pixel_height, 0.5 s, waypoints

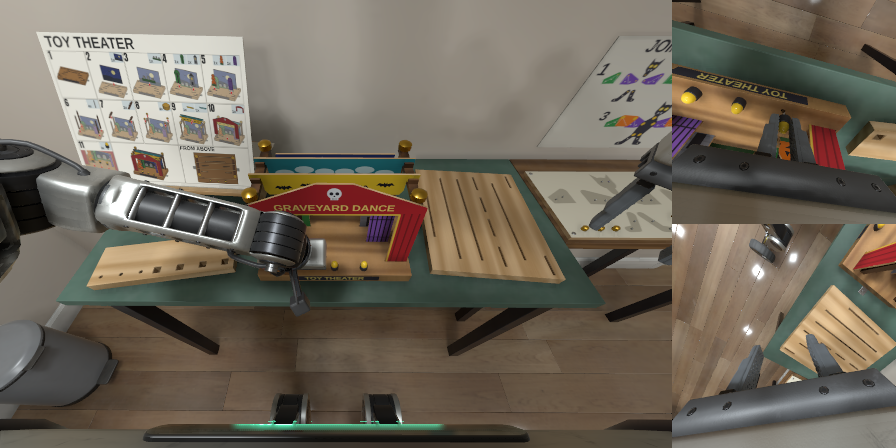R 365 246 174, 0 100 -1, -70 1 71, 60. L -72 461 255, 1 94 35, -100 1 0, 16. Base. Head 0 52. Camera 529, 0 79 61, 100 0 0

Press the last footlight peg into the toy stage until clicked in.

R635234283 L302260066499500501484 B500500500 E500500
